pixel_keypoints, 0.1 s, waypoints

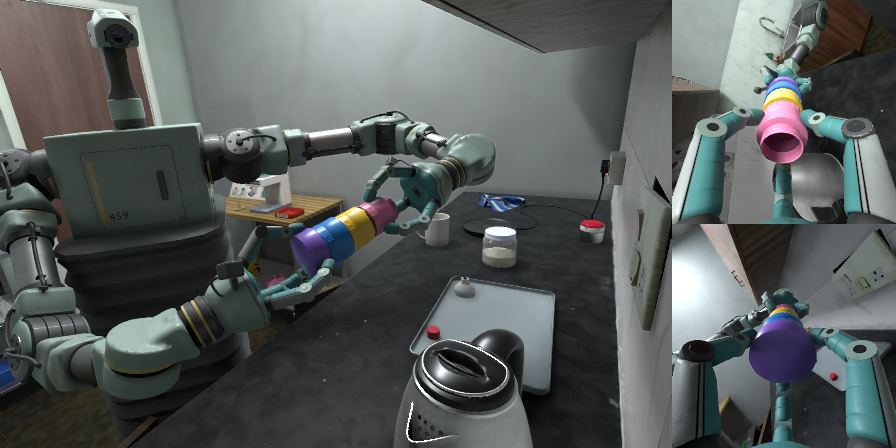R -37 46 522, 79 -46 41, 46 88 10, 63, tips 0 -41 146, 34 18 146, -34 18 146. L 66 -13 579, -79 44 -42, -27 36 89, 46, tips 0 29 145, 27 -17 145, -28 -17 146. Base. Camera 469, -8 -95 -31

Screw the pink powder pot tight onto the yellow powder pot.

R398613504469519470478571534t499537485i464478481m539472476 L593443495541506476540468520t500468483i461523473m540524472 B500500500
